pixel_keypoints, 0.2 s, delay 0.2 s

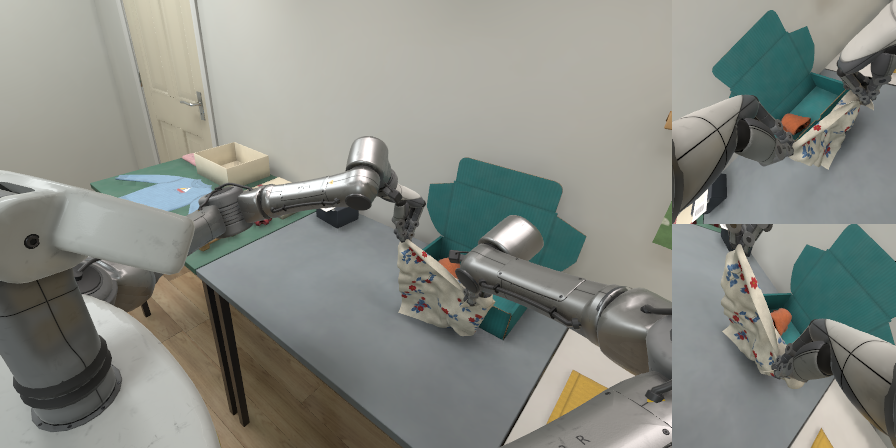R 297 162 836, -2 88 47, 22 -45 86, 0, tips 18 49 135, 27 55 136, 7 54 136, -12 48 130. L 161 28 907, -1 86 51, -84 27 -46, 0, tips 18 -47 134, 27 -54 136, 5 -46 132, -11 -51 131. Base. Camera 724, 1 -86 -51

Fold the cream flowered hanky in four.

R632582497622656493622647494t504534483i493479490m499490494r500499499 L557487497548557493557553497t504470484i492520490m500503498r500499500 B500500500
